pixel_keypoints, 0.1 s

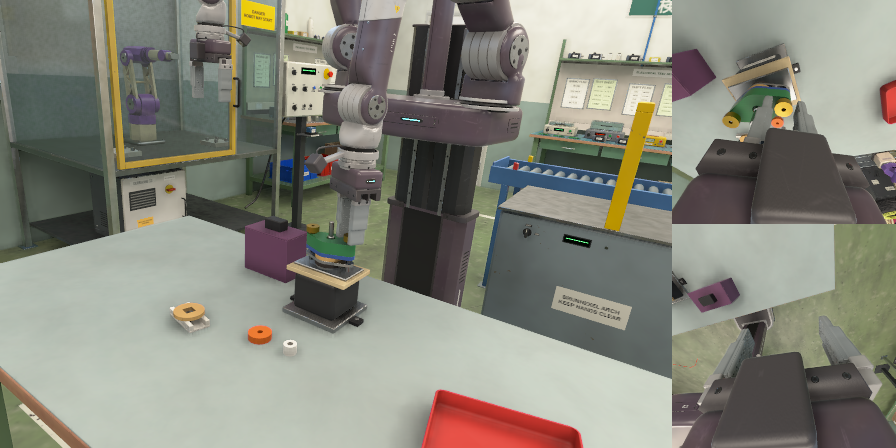R -299 -309 1079, -8 94 32, -77 -26 58, 94. L 25 18 803, -8 95 31, 46 31 -83, 33. Base. Camera 438, 7 -95 -31

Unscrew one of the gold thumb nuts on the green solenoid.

R374226500 L520416500518522495509505506 B500500500
